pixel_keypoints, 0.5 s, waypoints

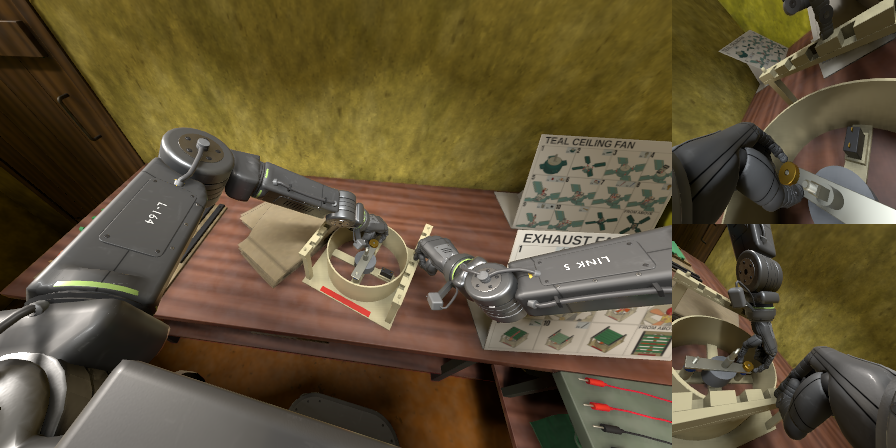R 191 82 551, -10 37 93, -24 -91 34, 0, tips 18 37 68, 14 43 105, 5 37 63, -9 34 55, -19 32 50. L 112 55 688, 4 65 76, -90 35 -25, 20, tips 13 -17 104, 12 -62 105, 6 -37 61, -8 -34 54, -18 -32 48. Base. Head 14 49. Camera 1415, 0 -66 -75

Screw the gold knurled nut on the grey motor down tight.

R605531519581559514578547514t500500501i499507501m500500500r500500501l500500501 L542485503534530501540520509t499495500i500504500m500500500r500500502l500500501 B500500500
